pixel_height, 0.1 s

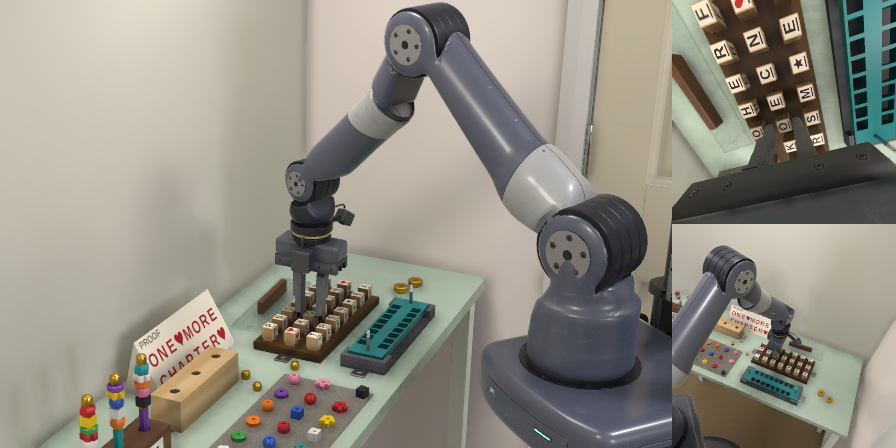R -29 784 1708, 0 100 0, 92 0 -40, 27. Base. Camera 836, 1 35 94, 100 -2 0

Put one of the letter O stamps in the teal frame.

R309311039 B500500500
